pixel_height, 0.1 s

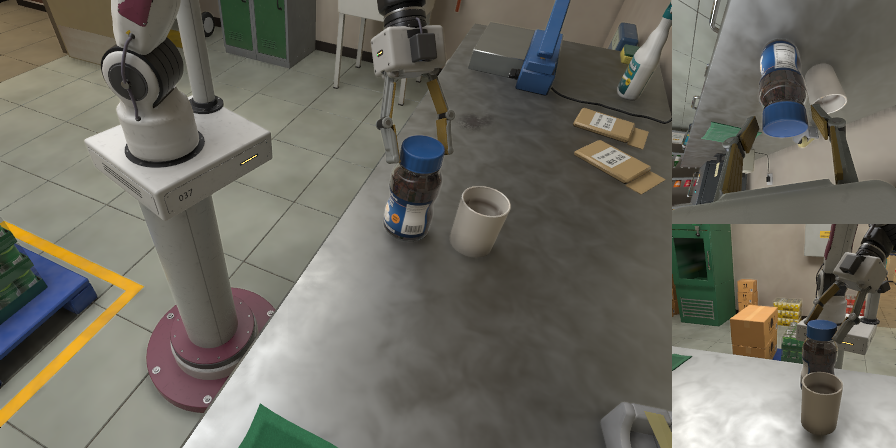R 149 374 566, 18 80 -57, 92 6 38, 86. Camera 539, 3 69 72, 100 -4 0

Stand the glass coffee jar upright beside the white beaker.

R422148171503503495500
